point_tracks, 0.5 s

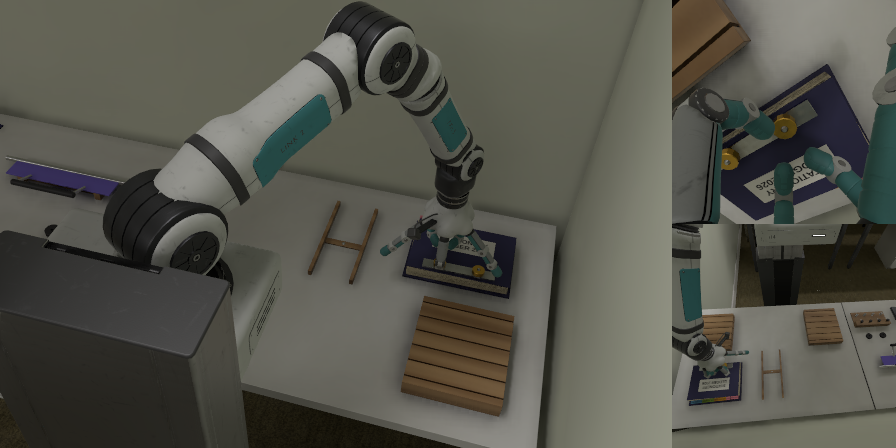R 216 61 1477, -2 72 69, 23 -67 71, 36, tips 0 -26 133, 113 -37 129, 15 21 133, -15 21 132, -113 -37 129. Base. Camera 1135, 2 -72 -69
0: (448.7, 209.7, 1.394)
1: (439.0, 262.5, 1.457)
2: (442.6, 243.4, 1.496)
3: (0.000, -0.026, 0.133)
4: (0.113, -0.037, 0.129)
5: (0.015, 0.021, 0.133)
6: (-0.015, 0.021, 0.132)
7: (-0.113, -0.037, 0.129)
base: (0.000, 0.000, 0.000)

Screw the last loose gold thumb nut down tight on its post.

0: (448.2, 213.9, 1.400)
1: (438.6, 266.3, 1.463)
2: (442.1, 247.1, 1.503)
3: (0.000, -0.027, 0.133)
5: (0.015, 0.022, 0.132)
